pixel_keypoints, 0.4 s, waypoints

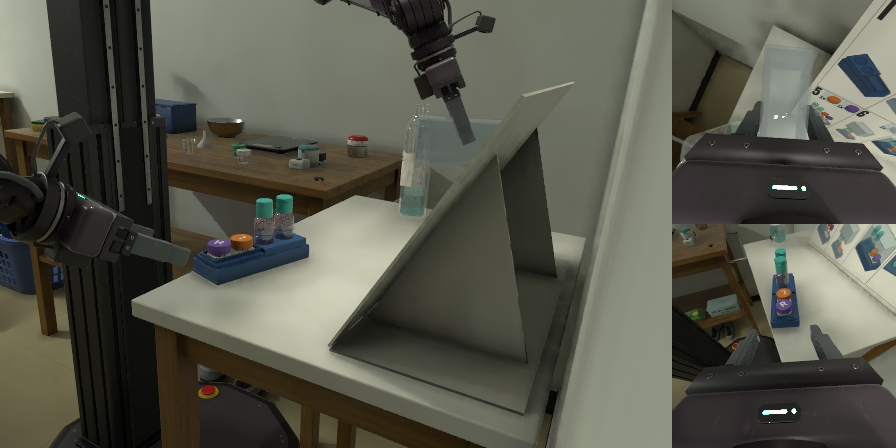R -209 24 623, 59 28 76, 72 26 -65, 74. L 210 -149 858, 41 88 23, -13 30 -94, 57. Base. Camera 289, 5 -95 -31

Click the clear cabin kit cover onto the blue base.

R224485500 L512253424548368459533358448 B500500500
